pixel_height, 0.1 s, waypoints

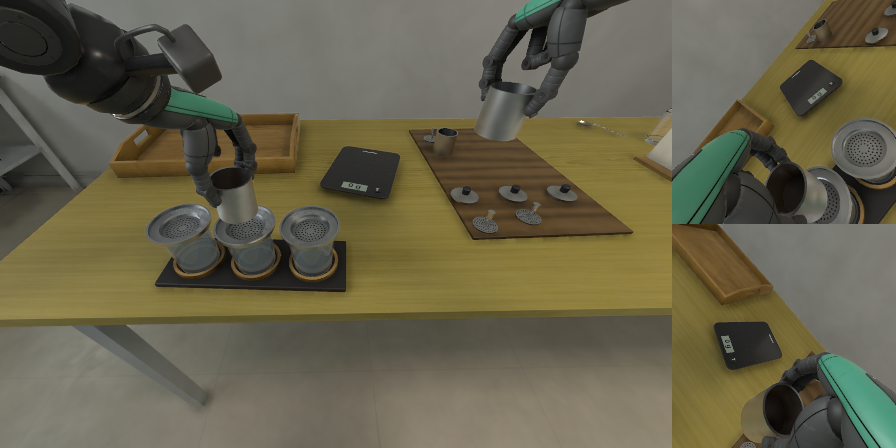R 232 113 363, 0 100 0, -35 0 94, 49, tips 15 15 124, 24 80 125, 6 78 125, -10 43 56, -22 42 50. L -144 202 297, -2 100 2, -32 1 -95, 49, tips 15 -13 125, 24 -78 126, 6 -76 125, -10 -43 56, -22 -41 51. Base. Head 0 24. Camera 528, 0 69 73, 100 0 0

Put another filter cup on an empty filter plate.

R511097415501500500486t501514498i499491499m500493499r500500500l501500500 L232190314500500500486t501485498i499507499m500507498r500500500l500500500 B500500500 E498500
